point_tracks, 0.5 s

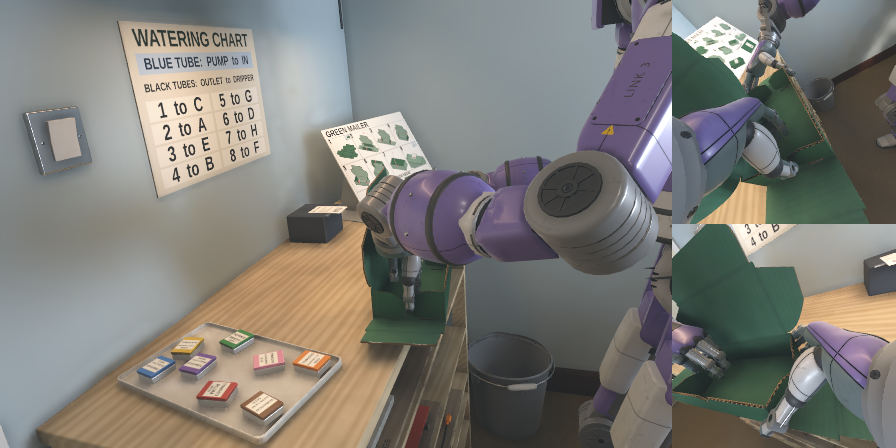R 179 70 1020, -17 79 -58, -95 2 30, 96, tips 13 -23 117, 22 119 115, 5 118 119, -12 112 119. L 131 126 853, 11 95 30, -20 32 -93, 45, tips 15 -18 124, 23 -77 125, 6 -77 125, -10 -40 66. Base. Camera 1241, -11 -95 -30
0: (424.0, 211.7, 1.090)
1: (448.8, 256.6, 1.003)
2: (393.1, 256.3, 1.037)
3: (0.013, -0.023, 0.117)
4: (0.022, 0.119, 0.115)
5: (0.005, 0.118, 0.119)
6: (-0.012, 0.112, 0.119)
10: (405.2, 230.1, 0.817)
11: (408.7, 303.4, 0.822)
12: (410.7, 286.7, 0.883)
13: (0.015, -0.018, 0.124)
14: (0.023, -0.077, 0.125)
15: (0.006, -0.077, 0.125)
16: (-0.010, -0.040, 0.066)
base: (0.000, 0.000, 0.000)

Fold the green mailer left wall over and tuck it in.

0: (423.9, 211.9, 1.091)
1: (448.8, 256.6, 1.003)
2: (393.1, 256.5, 1.037)
3: (0.014, -0.002, 0.124)
4: (0.021, 0.111, 0.119)
5: (0.004, 0.109, 0.121)
6: (-0.012, 0.114, 0.118)
10: (403.3, 208.6, 0.772)
11: (406.9, 286.2, 0.779)
12: (409.3, 268.8, 0.841)
13: (0.015, -0.016, 0.125)
